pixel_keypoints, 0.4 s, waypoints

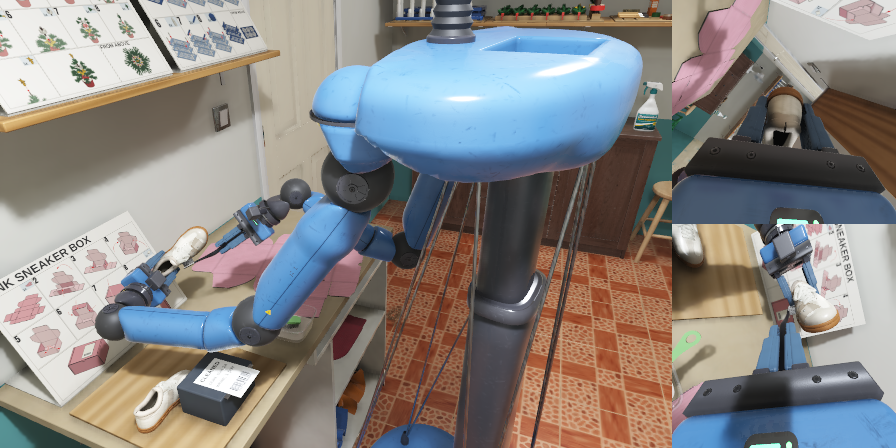R -279 54 1158, -81 57 12, -58 -81 -5, 9. L -425 101 1170, 16 -47 87, -58 -76 -30, 45. Base. Camera 807, -3 -89 -46

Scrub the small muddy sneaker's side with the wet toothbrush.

R441471495405517495401507495 L305601500323546501338570498 B500500500
